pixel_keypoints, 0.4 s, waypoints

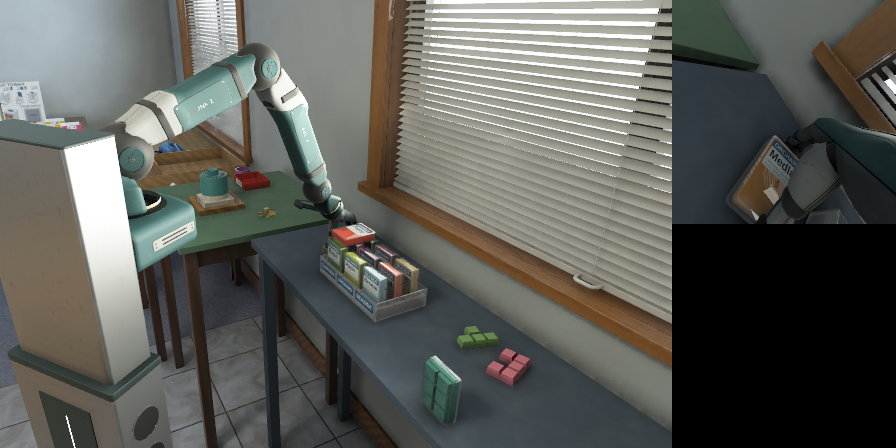R 24 63 1433, 5 93 36, 67 -29 68, 96, tips 15 -18 120, 21 102 126, 4 91 125. Base. Camera 643, 2 -92 -39

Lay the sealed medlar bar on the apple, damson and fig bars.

R505473500497538506517523494t500526505i499485503m500492500
